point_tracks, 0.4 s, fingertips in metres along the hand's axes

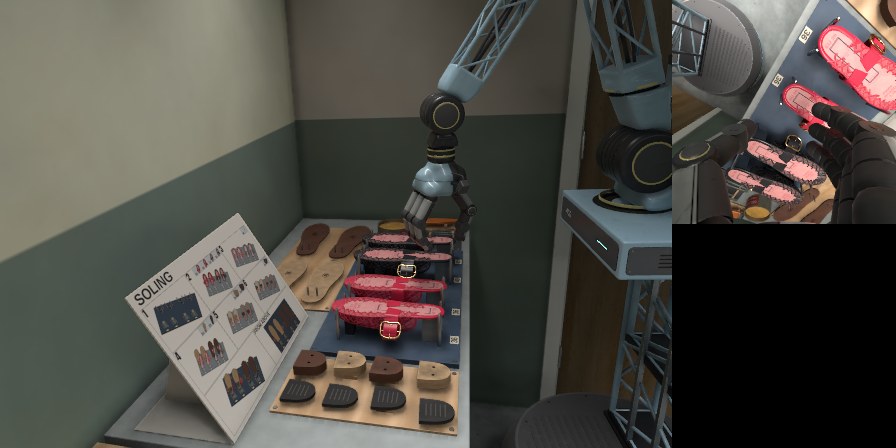R 240 26 1155, 6 94 33, -96 15 -24, 71, tips 0 -50 176, 30 44 178, 0 44 178, -30 44 178. Camera 604, -6 -94 -33
0: (439.7, 184.0, 1.115)
1: (457.0, 231.4, 1.166)
2: (420.9, 237.4, 1.144)
3 thumb: (0.000, -0.050, 0.176)
4 index: (0.030, 0.044, 0.178)
5 middle: (0.000, 0.044, 0.178)
6 ring: (-0.030, 0.044, 0.178)

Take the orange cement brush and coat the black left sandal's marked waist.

0: (437.8, 179.9, 1.219)
1: (454.2, 225.7, 1.255)
2: (420.5, 226.5, 1.264)
3 thumb: (0.000, -0.046, 0.176)
4 index: (0.030, 0.042, 0.178)
5 middle: (0.000, 0.042, 0.178)
6 ring: (-0.030, 0.042, 0.178)
